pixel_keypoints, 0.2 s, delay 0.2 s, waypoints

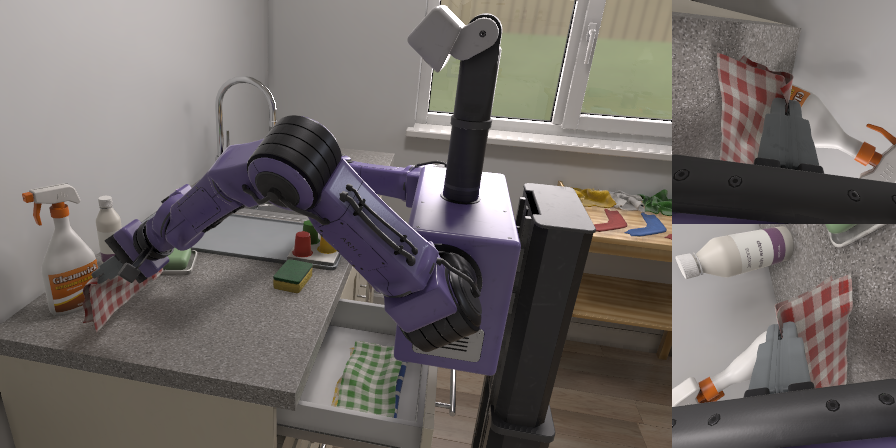R -381 16 1147, -80 45 40, 55 81 21, 2. L -424 90 979, -80 45 40, -55 -81 -21, 2. Base. Camera 1555, 4 -91 -41

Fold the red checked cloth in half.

R359472501317502500325517501 L310531500263566500269577499 B501500500
